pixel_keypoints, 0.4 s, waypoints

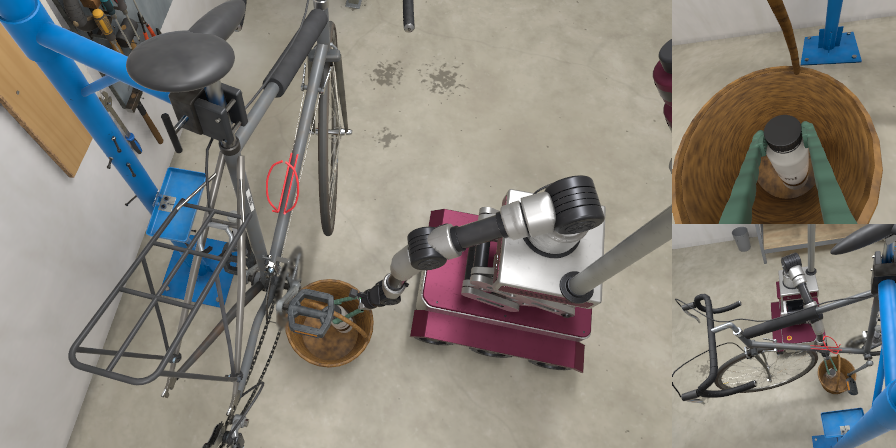R 0 323 2028, -70 36 62, -11 -91 40, 51. Camera 2229, -1 -37 -93

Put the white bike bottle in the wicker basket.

R523617506500643507498618505
